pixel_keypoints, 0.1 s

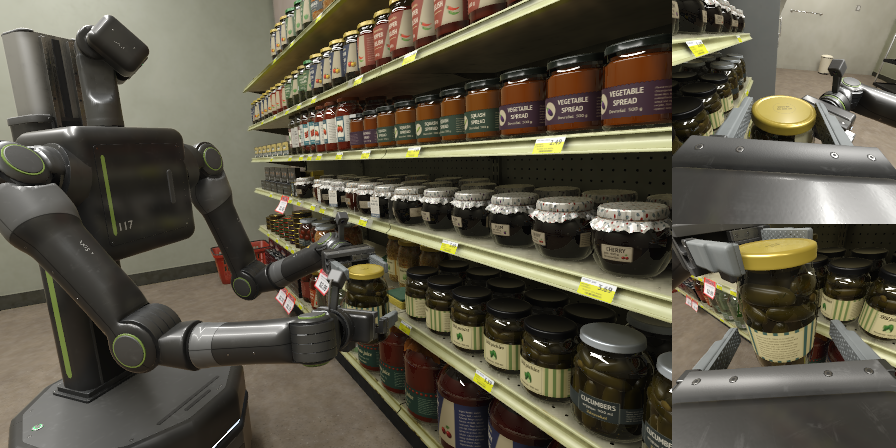R 55 178 818, 43 1 90, 90 0 -43, 110. L 57 93 832, 31 15 -94, -95 13 -29, 73. Camera 411, -8 -98 -17

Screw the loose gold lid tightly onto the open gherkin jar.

R501650500497628500558637500 L503541530508563536543553540
